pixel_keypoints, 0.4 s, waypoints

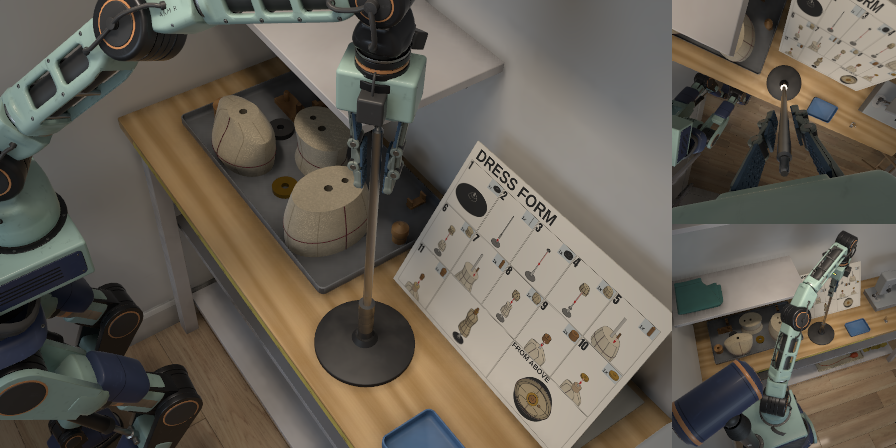R 52 -66 1074, -1 66 75, 96 22 -18, 26. Base. Camera 1168, 1 -66 -75

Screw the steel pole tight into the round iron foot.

R542319499523433488553414511 B500500500
